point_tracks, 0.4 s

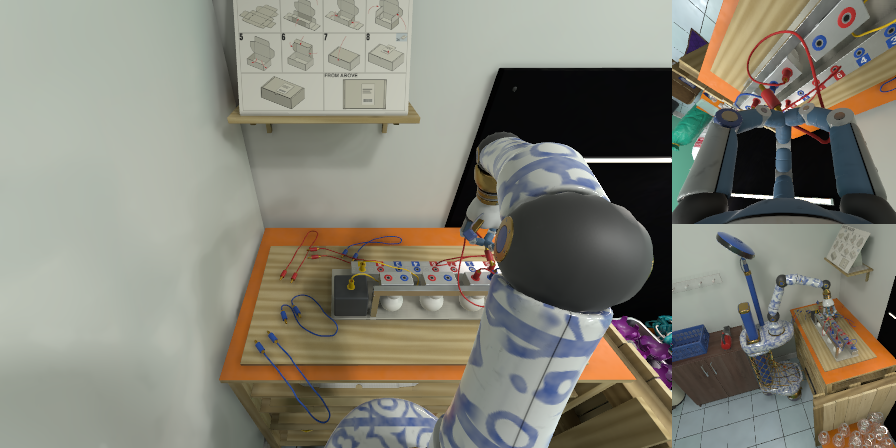R 364 48 654, 27 70 66, -23 -62 75, 0, tips 0 -5 133, 7 4 135, -7 3 134. Base. Head 0 40. Camera 1607, 0 -76 -64
0: (490.0, 206.0, 0.574)
1: (487.2, 245.4, 0.646)
2: (481.9, 239.9, 0.661)
3: (0.000, -0.005, 0.133)
4: (0.007, 0.004, 0.135)
5: (-0.007, 0.003, 0.134)
base: (0.000, 0.000, 0.000)
head: (0.002, 0.700)

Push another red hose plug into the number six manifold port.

0: (468.8, 202.7, 0.655)
1: (460.3, 233.2, 0.744)
2: (460.6, 227.4, 0.754)
3: (0.000, 0.003, 0.128)
4: (-0.006, -0.003, 0.124)
5: (0.004, -0.003, 0.125)
